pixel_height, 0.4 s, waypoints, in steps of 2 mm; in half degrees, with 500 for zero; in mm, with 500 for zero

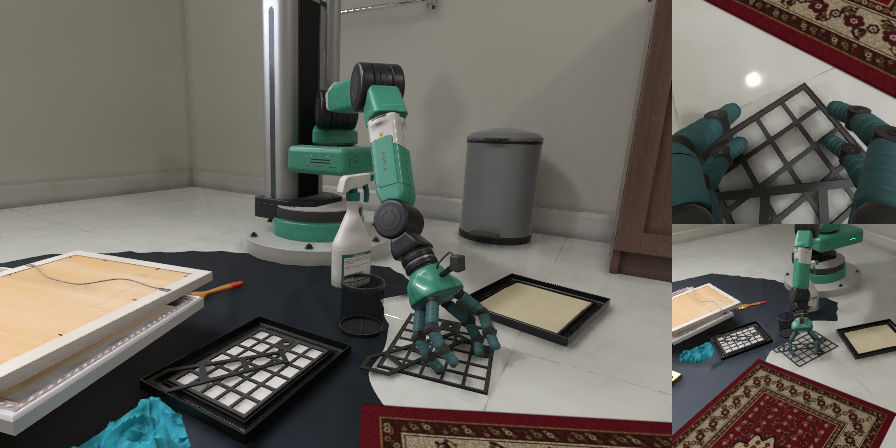R 213 340 602, 37 71 -59, -85 0 -53, 79, tips 18 -47 147, 18 48 147, -18 48 147, -18 -46 147. Camera 367, 0 22 98, 100 -2 0

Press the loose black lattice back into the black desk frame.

R466350012500494500500t500501500i500500500m500499500r500497500
